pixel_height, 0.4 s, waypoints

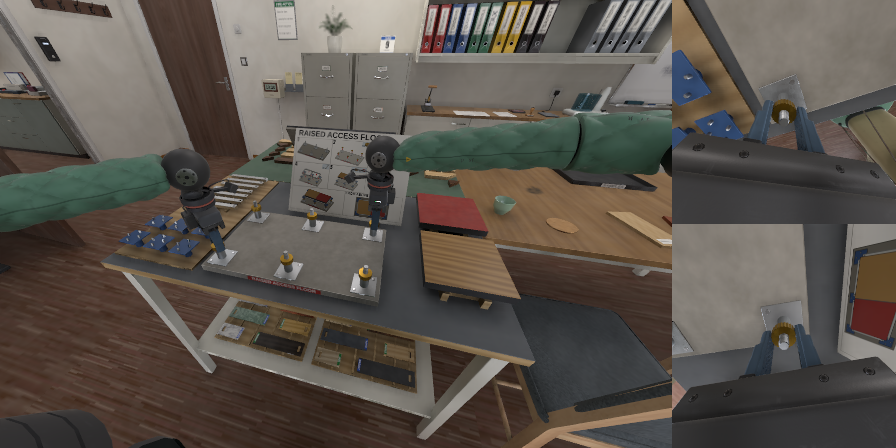R 118 403 548, 0 100 0, 17 0 98, 29. L -318 403 450, 0 100 0, 67 0 -74, 30. Base. Camera 454, 0 60 80, 100 0 0

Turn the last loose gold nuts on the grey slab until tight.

R374221051500453500512 L216243051500453501515
